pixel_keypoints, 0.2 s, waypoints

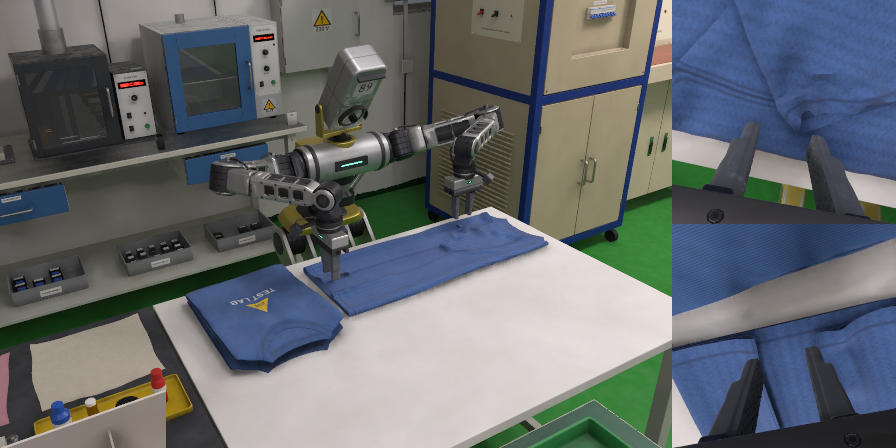R -12 121 1583, 3 90 43, -48 -36 80, 36. L 380 -34 1881, 4 90 43, -86 25 -45, 40. Base. Camera 854, -3 -90 -43

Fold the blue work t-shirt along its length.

R492506500 L625416500615475500630468500 B500500500
